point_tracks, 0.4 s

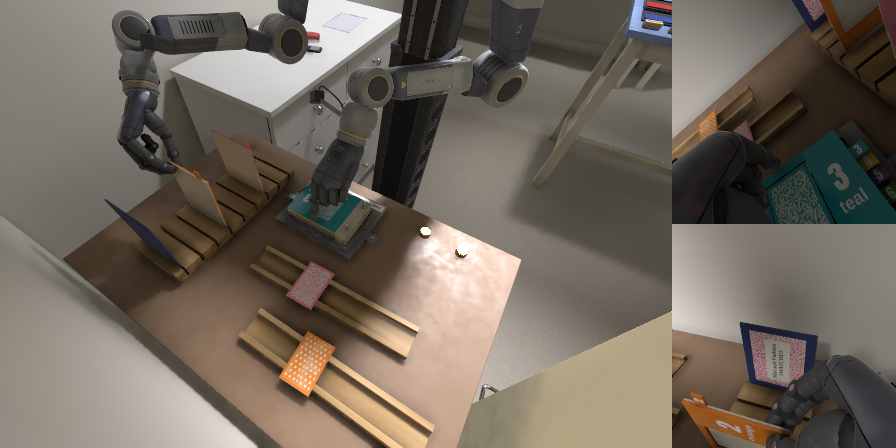R -318 -114 615, 50 73 47, -55 69 -48, 0, tips 15 39 124, 24 54 125, 8 54 125, -10 41 58, -21 40 52. L -15 -53 686, 0 61 79, 55 -66 51, 66, tips 15 8 124, 15 -102 125, 6 -44 74, -10 -40 66, -21 -39 59. Base. Camera 571, 1 -61 -79
0: (120.1, 108.6, 0.559)
1: (175.0, 161.1, 0.620)
2: (166.7, 167.3, 0.610)
3: (0.015, 0.039, 0.124)
4: (0.024, 0.054, 0.125)
5: (0.008, 0.054, 0.125)
6: (-0.010, 0.041, 0.058)
7: (-0.021, 0.040, 0.052)
10: (327.2, 154.9, 0.591)
11: (339.0, 186.5, 0.708)
12: (316.4, 211.2, 0.664)
13: (0.015, 0.008, 0.124)
14: (0.015, -0.102, 0.125)
15: (0.006, -0.044, 0.074)
16: (-0.010, -0.040, 0.066)
17: (-0.021, -0.039, 0.059)
base: (0.000, 0.000, 0.000)

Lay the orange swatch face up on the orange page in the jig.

0: (110.0, 91.5, 0.532)
1: (169.0, 147.6, 0.591)
2: (160.3, 153.9, 0.582)
3: (0.017, 0.059, 0.116)
4: (0.022, 0.045, 0.121)
5: (0.006, 0.043, 0.120)
6: (-0.010, 0.042, 0.057)
7: (-0.021, 0.041, 0.051)
10: (322.6, 171.7, 0.540)
11: (335.9, 202.8, 0.657)
12: (311.7, 230.7, 0.613)
13: (0.015, 0.009, 0.124)
15: (0.006, -0.044, 0.073)
